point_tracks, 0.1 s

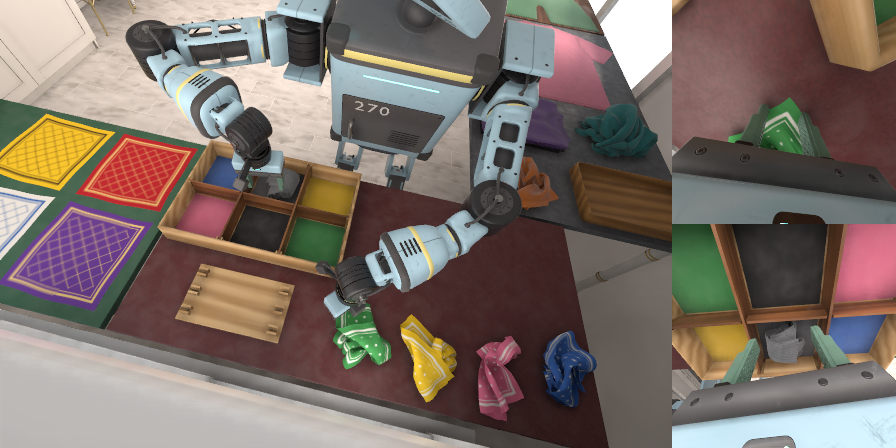R -186 -106 804, -5 40 92, -100 -9 -2, 72. L 21 216 783, -8 51 85, 81 -47 36, 42. Base. Camera 793, 9 -51 -86
0: (256.4, 155.9, 0.694)
1: (282.1, 184.5, 0.805)
2: (247.7, 181.4, 0.803)
10: (348.9, 291.7, 0.681)
11: (352.6, 299.7, 0.795)
12: (333.5, 313.3, 0.772)
base: (0.000, 0.000, 0.000)

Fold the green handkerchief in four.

0: (256.3, 156.1, 0.694)
1: (282.0, 184.7, 0.804)
2: (247.6, 181.6, 0.803)
10: (348.8, 292.1, 0.683)
11: (351.3, 300.8, 0.796)
12: (334.7, 312.8, 0.776)
